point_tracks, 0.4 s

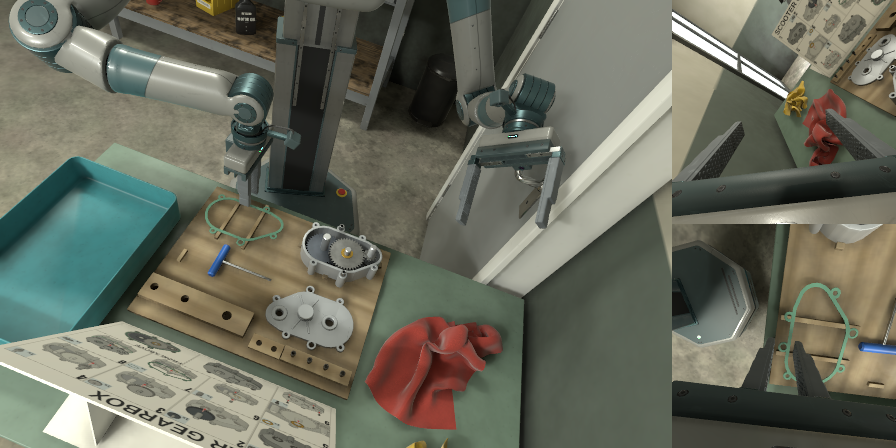R -197 -67 902, -18 58 79, -32 73 -61, 30. L 281 -10 686, -34 90 -28, -68 -3 73, 128. Base. Camera 757, 18 -58 -79
0: (248.7, 155.5, 0.807)
1: (253.0, 186.0, 0.917)
2: (243.2, 201.0, 0.887)
10: (513.1, 157.7, 0.719)
11: (459.1, 216.2, 0.740)
12: (543.9, 218.0, 0.632)
base: (0.000, 0.000, 0.000)

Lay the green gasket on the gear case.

0: (248.5, 161.2, 0.820)
1: (252.9, 190.7, 0.930)
2: (243.2, 205.6, 0.900)
10: (513.1, 157.7, 0.719)
11: (459.0, 216.1, 0.740)
12: (543.8, 218.0, 0.632)
